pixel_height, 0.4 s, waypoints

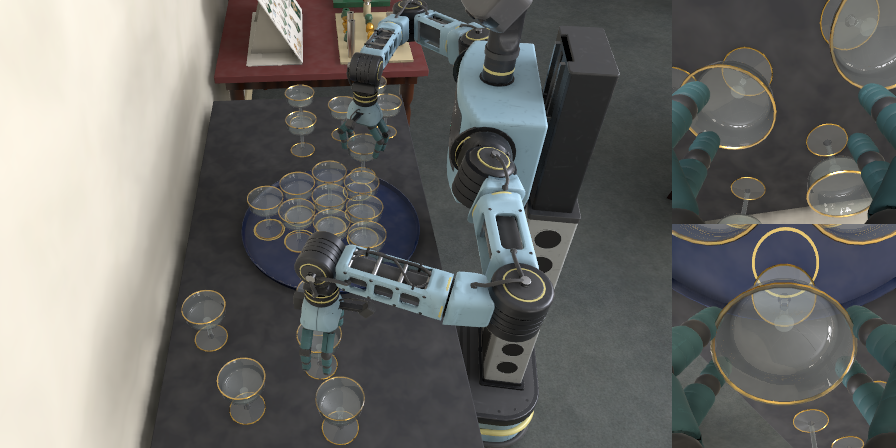R 61 938 1285, -1 100 0, -89 -1 46, 70, tips 19 -42 131, 19 44 131, -19 43 131, -19 -44 131. L -33 922 663, -1 100 1, -20 1 -98, 90, tips 18 53 131, 19 -53 132, -19 -53 132, -19 53 131. Base. Camera 1080, -1 69 73, 100 1 0

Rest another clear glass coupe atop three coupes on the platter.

R363144143500500500485t500510500i500483499m500483499r500517499 L339386146499504499501t500500500i500501500m500500500r500499501 B500500500
